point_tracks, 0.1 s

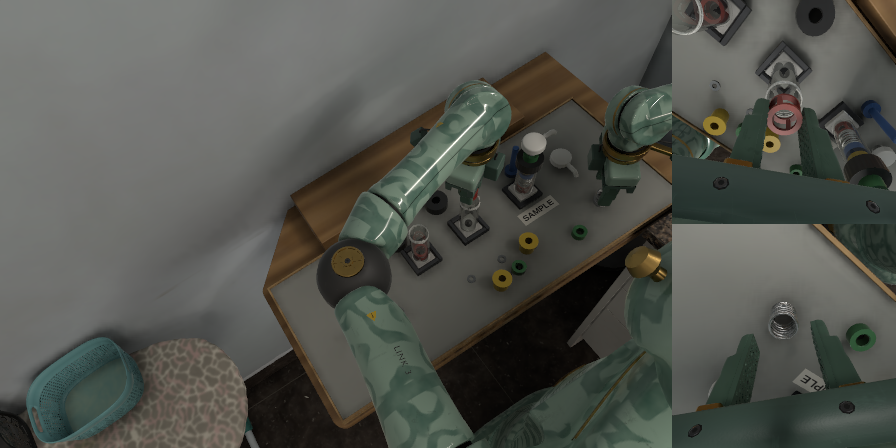R 492 -68 966, 19 45 87, -16 89 -43, 45. L 233 -59 911, 18 45 87, 48 -81 32, 26. Base. Camera 978, -19 -45 -87
0: (621.7, 148.4, 0.862)
1: (602.2, 171.1, 0.981)
2: (604.2, 201.7, 0.952)
10: (472.8, 148.8, 0.806)
11: (475.0, 178.1, 0.918)
12: (464.3, 199.3, 0.904)
base: (0.000, 0.000, 0.000)

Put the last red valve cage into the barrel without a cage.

0: (621.8, 151.0, 0.867)
1: (602.3, 173.3, 0.985)
2: (604.3, 203.8, 0.957)
10: (473.3, 149.9, 0.809)
11: (475.0, 179.8, 0.921)
12: (465.1, 199.3, 0.907)
